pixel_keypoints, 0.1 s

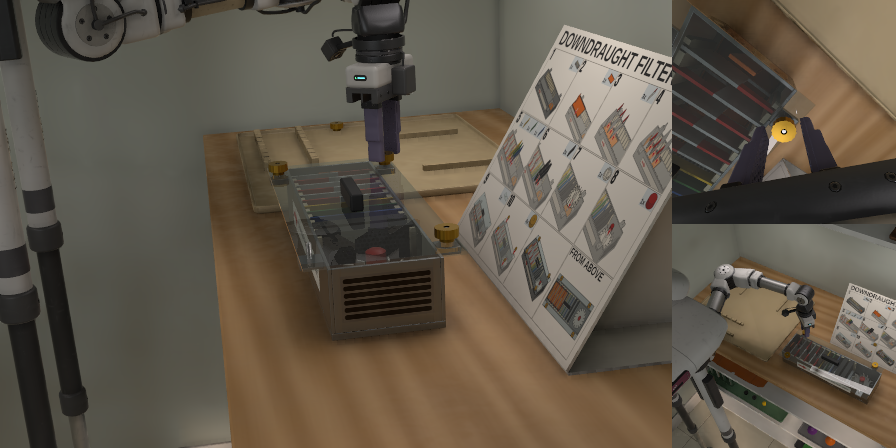R 66 -103 1382, 7 95 30, 49 -29 82, 36. Base. Camera 1232, -6 -95 -30

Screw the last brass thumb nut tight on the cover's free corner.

R541229498 B500500500
